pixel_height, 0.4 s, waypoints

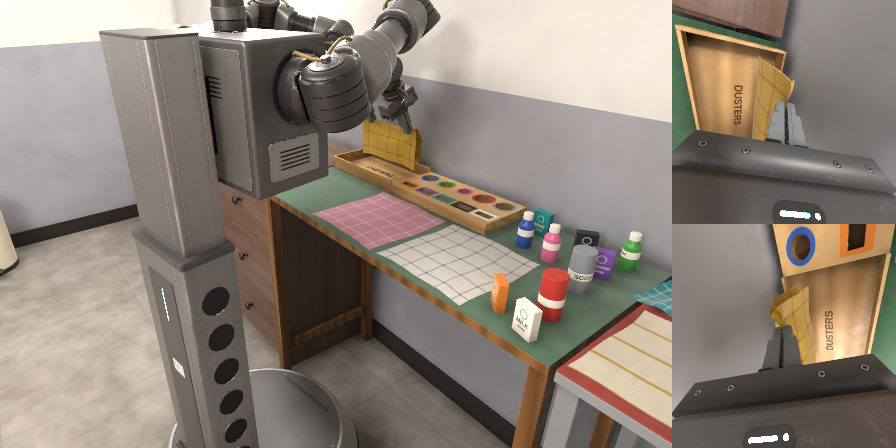R 210 384 1416, 37 89 27, -72 46 -52, 2. L 110 384 1554, 38 89 27, 71 -46 52, 2. Base. Camera 547, -1 44 90, 100 2 0

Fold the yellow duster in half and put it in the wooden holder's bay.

R411133143501501499498 L375122143501500499501 B500500500
